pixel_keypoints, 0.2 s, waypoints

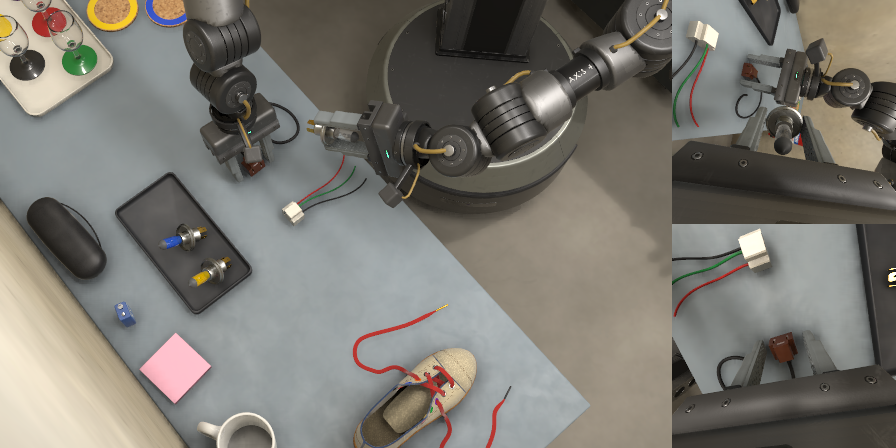R -135 -98 1432, 12 51 85, -81 54 -21, 50. L -10 -137 1308, -87 -18 45, -26 -60 -75, 45. Camera 1327, 1 -35 -94

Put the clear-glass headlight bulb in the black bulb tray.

R400342500433393499399425500 L565378500487343504497378496
